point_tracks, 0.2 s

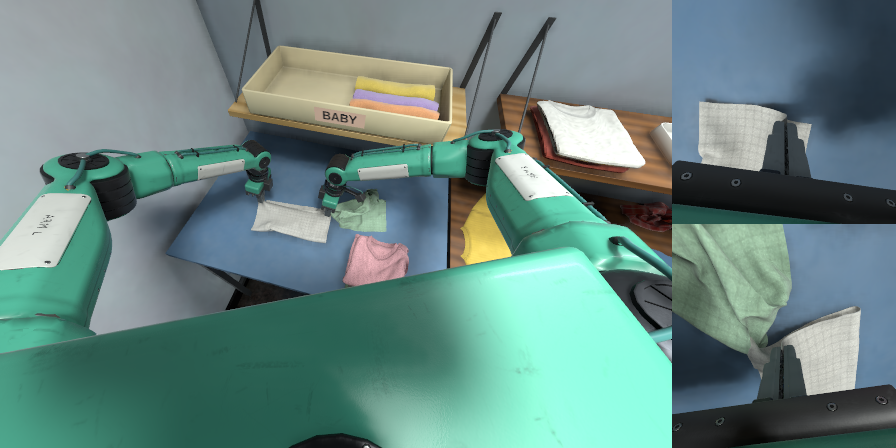R -30 -43 826, -19 56 81, -22 78 -59, 2. L -286 -96 854, -19 55 82, 22 -79 58, 1. Base. Camera 746, 0 -50 -87
0: (332.9, 189.3, 0.729)
1: (327.7, 209.2, 0.833)
2: (326.3, 213.6, 0.820)
10: (257.2, 175.3, 0.757)
11: (261.1, 195.9, 0.861)
12: (258.8, 199.9, 0.848)
base: (0.000, 0.000, 0.000)

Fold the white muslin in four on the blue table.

0: (334.4, 187.9, 0.743)
1: (328.8, 208.5, 0.844)
2: (327.6, 212.4, 0.832)
10: (259.8, 174.3, 0.770)
11: (262.9, 195.5, 0.872)
12: (260.8, 199.2, 0.860)
